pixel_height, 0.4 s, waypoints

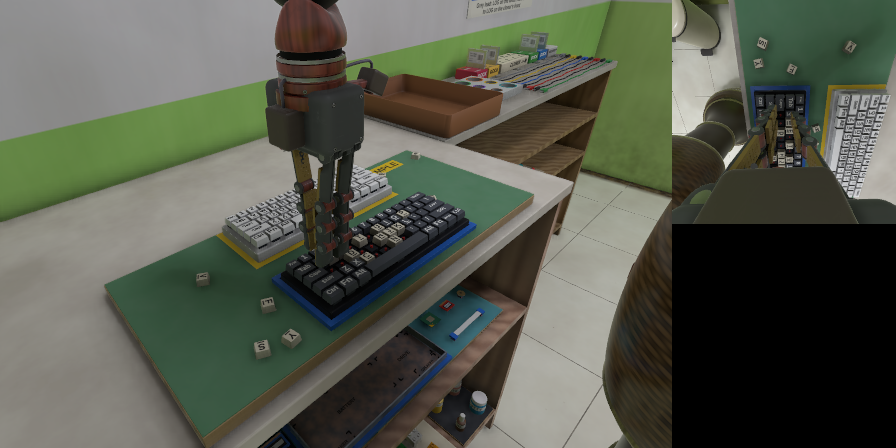R -26 273 390, 0 100 0, -69 0 72, 22. Camera 364, -2 54 84, 100 3 0

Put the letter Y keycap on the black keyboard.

R290288083500488499500
